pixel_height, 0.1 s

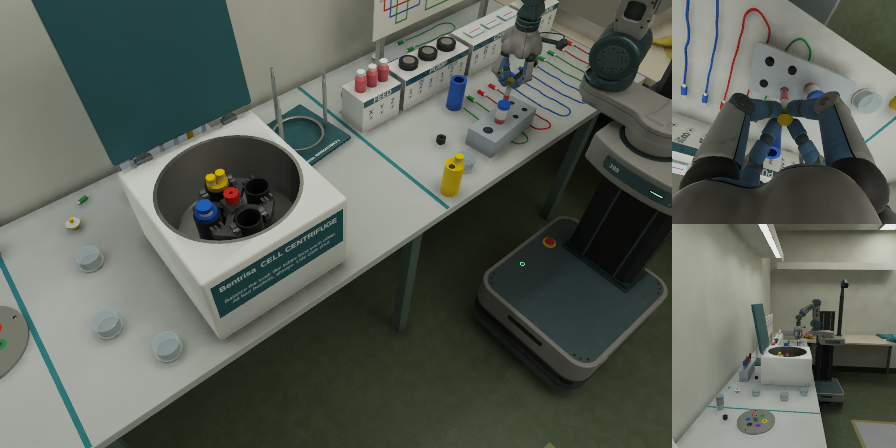R 475 889 1252, 0 100 1, -94 0 -34, 17, tips 0 -16 156, 18 0 155, 0 19 156, -18 0 155. Base. Camera 1053, -1 77 64, 100 1 0

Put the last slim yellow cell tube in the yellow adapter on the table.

R514064215499500500485t500506497i490500495m500489495r510500495 B500500500
